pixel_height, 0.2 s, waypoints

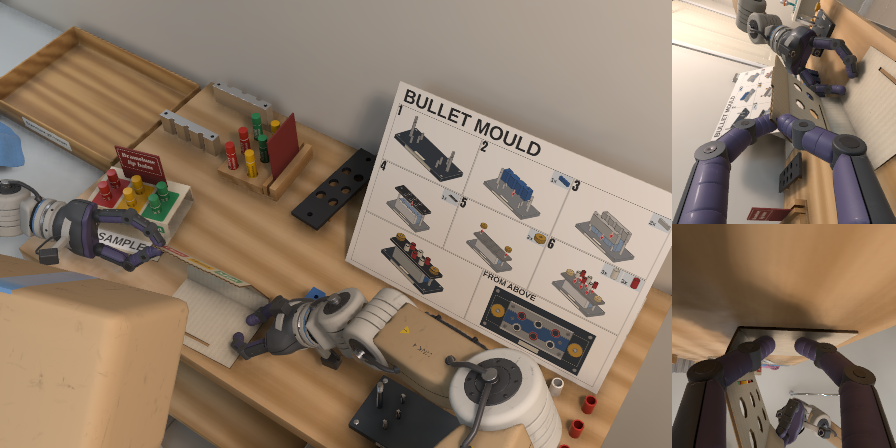R -160 992 613, -65 65 38, -50 0 -87, 16, tips 0 -16 146, 0 17 147. L -283 883 682, 96 8 -28, -16 95 -28, 0, tips 0 2 142, 0 -12 144. Base. Camera 1009, -2 77 63, 100 3 0

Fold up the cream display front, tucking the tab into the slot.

R249335000498500498519t500493502i500512505 L155253117514508490500t500485491i500531482 B500500500
